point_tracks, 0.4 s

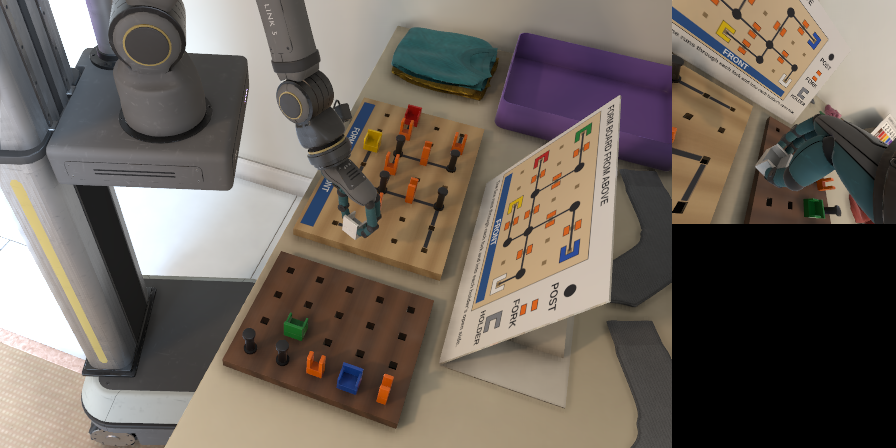R 31 -6 925, -6 65 76, 73 54 -41, 25, tips 12 20 104, 18 58 105, 3 58 105. Base. Camera 1573, 6 -65 -76
0: (362.3, 164.1, 0.834)
1: (344.3, 211.8, 0.934)
2: (365.7, 227.3, 0.916)
3: (0.012, 0.020, 0.104)
4: (0.018, 0.058, 0.105)
5: (0.003, 0.058, 0.105)
base: (0.000, 0.000, 0.000)

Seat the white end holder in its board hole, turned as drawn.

0: (353.9, 146.1, 0.860)
1: (343.0, 195.3, 0.959)
2: (351.6, 208.1, 0.942)
3: (0.013, 0.033, 0.101)
4: (0.017, 0.050, 0.103)
5: (0.004, 0.053, 0.104)
